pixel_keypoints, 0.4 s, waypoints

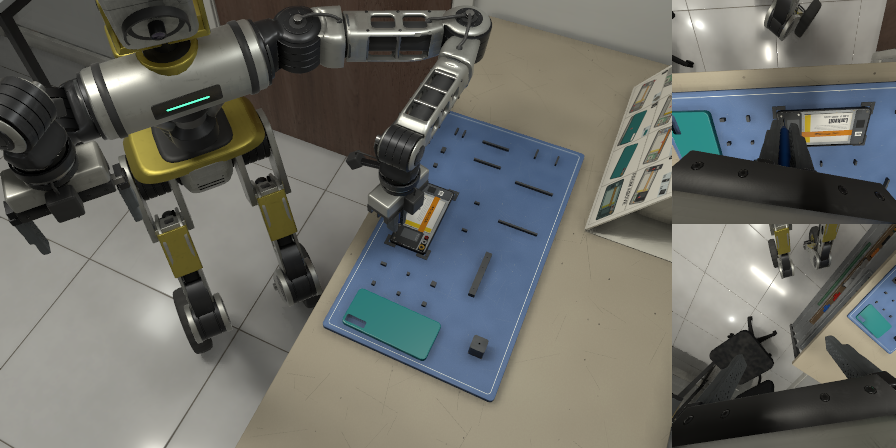R -319 4 825, 4 55 83, 92 -35 19, 110. L 112 -5 1182, 4 55 83, 68 -63 38, 12. Base. Camera 1059, -4 -55 -83

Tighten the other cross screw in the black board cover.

R216417500 L562433502558483503560500501 B500500500
